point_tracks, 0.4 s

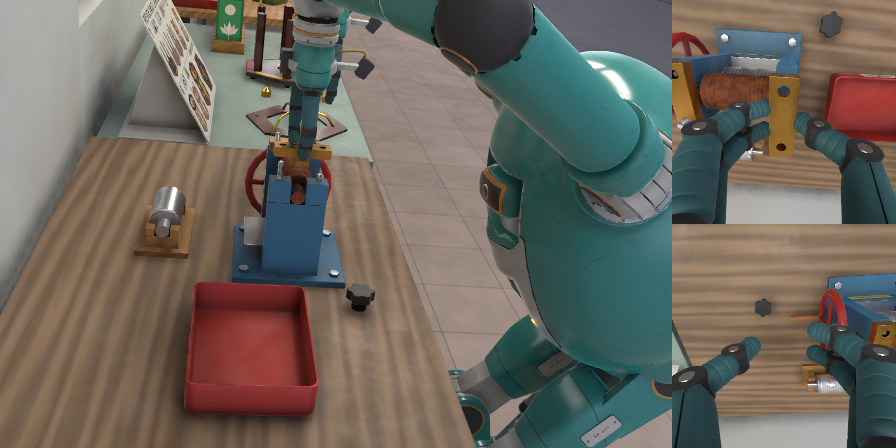R -24 -228 1287, -13 89 43, 10 45 -89, 42, tips 0 -30 145, 12 29 147, -12 29 147. L -46 -110 1068, -12 88 46, 10 48 -87, 17, tips 0 16 145, 12 -18 146, -12 -18 146. Base. Camera 590, 12 -89 -44
0: (329.9, 15.3, 1.235)
1: (319.3, 82.2, 1.314)
2: (322.3, 92.8, 1.259)
3: (0.000, -0.030, 0.145)
4: (0.012, 0.029, 0.147)
5: (-0.012, 0.029, 0.147)
10: (311.6, 59.8, 1.012)
11: (303.0, 149.1, 1.052)
12: (301.3, 138.7, 1.084)
13: (0.000, 0.016, 0.145)
14: (0.012, -0.018, 0.146)
15: (-0.012, -0.018, 0.146)
base: (0.000, 0.000, 0.000)

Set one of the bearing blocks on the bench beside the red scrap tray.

0: (328.8, 15.5, 1.228)
1: (318.2, 82.7, 1.308)
2: (321.2, 93.5, 1.253)
10: (314.1, 59.2, 1.006)
11: (304.9, 147.0, 1.051)
12: (304.1, 140.7, 1.072)
13: (0.000, -0.014, 0.128)
14: (0.012, 0.006, 0.135)
15: (-0.012, 0.007, 0.135)
